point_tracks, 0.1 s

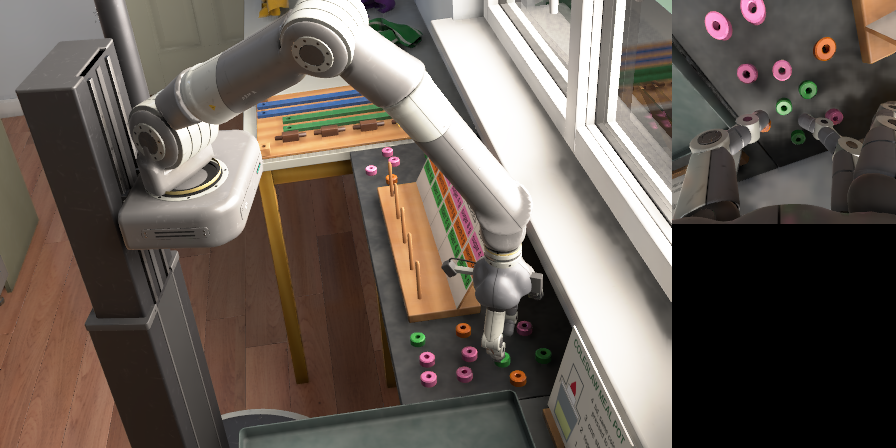R 292 198 1468, 11 82 57, 42 -56 72, 40, tips 0 -33 176, 30 122 159, 0 30 178, -30 122 159. Camera 1083, -11 -82 -56
0: (501.9, 283.2, 1.400)
1: (497.2, 348.0, 1.447)
2: (506.8, 325.5, 1.490)
3: (0.000, -0.033, 0.176)
4: (0.030, 0.122, 0.159)
5: (0.000, 0.030, 0.178)
6: (-0.030, 0.122, 0.159)

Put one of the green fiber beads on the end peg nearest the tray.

0: (501.3, 287.9, 1.406)
1: (496.6, 352.2, 1.452)
2: (506.2, 329.7, 1.496)
4: (0.030, 0.125, 0.156)
5: (0.000, 0.031, 0.178)
6: (-0.030, 0.125, 0.156)
